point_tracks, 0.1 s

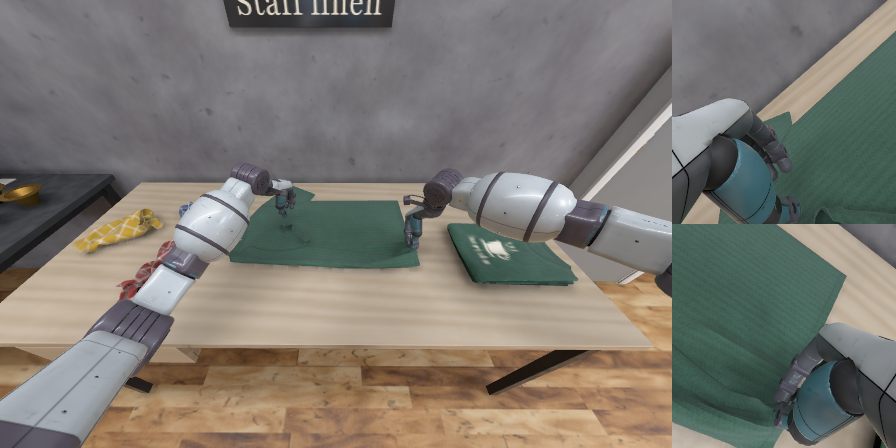R 274 72 800, -1 95 31, -1 -31 95, 0, tips 23 52 151, 29 70 153, 6 61 153. L -194 -59 885, 2 69 73, -26 71 -66, 30, tips 21 -33 154, 30 -83 155, 6 -83 154. Base. Head 0 43. Camera 1451, 0 -73 -68
0: (415.9, 210.8, 0.762)
1: (412.7, 244.4, 0.790)
2: (410.8, 242.1, 0.809)
3: (0.023, 0.052, 0.151)
4: (0.029, 0.070, 0.153)
5: (0.006, 0.061, 0.153)
10: (280.0, 183.4, 0.797)
11: (283.4, 212.4, 0.868)
12: (288.5, 204.0, 0.901)
13: (0.021, -0.033, 0.154)
14: (0.030, -0.083, 0.155)
15: (0.006, -0.083, 0.154)
base: (0.000, 0.000, 0.000)
head: (0.000, 0.750)

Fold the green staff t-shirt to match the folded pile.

0: (413.7, 210.4, 0.783)
1: (411.3, 243.7, 0.805)
2: (409.5, 241.8, 0.824)
3: (0.023, 0.061, 0.148)
4: (0.029, 0.064, 0.151)
5: (0.006, 0.058, 0.151)
10: (280.0, 183.4, 0.798)
11: (283.4, 212.4, 0.868)
12: (288.5, 203.9, 0.902)
13: (0.022, -0.032, 0.154)
15: (0.006, -0.083, 0.155)
head: (0.000, 0.749)
